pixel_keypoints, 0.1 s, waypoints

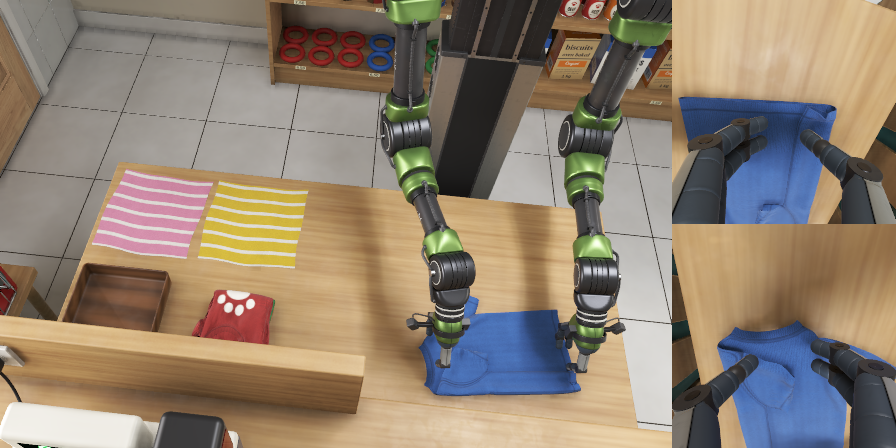R 229 277 1384, -4 55 83, -5 -83 55, 57, tips 0 -37 145, 12 37 146, -12 37 146. L 526 296 1391, -3 59 80, 4 80 -59, 35, tips 0 26 146, 12 -26 147, -12 -25 147. Base. Camera 1356, 4 -56 -83

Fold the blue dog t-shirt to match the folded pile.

R615626514607681515602640511t500507499i500494500m500494499 L744640511728691512723662509i500500500m500500500 B500500500
